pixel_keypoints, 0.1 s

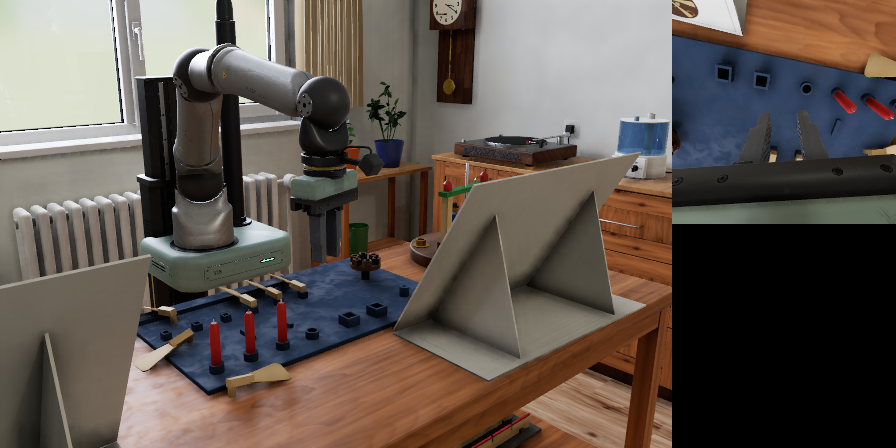R -15 42 961, 1 96 26, -57 22 -79, 27. Base. Camera 431, -1 -96 -26

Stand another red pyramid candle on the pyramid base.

R457440456470553458449565457 B500500500
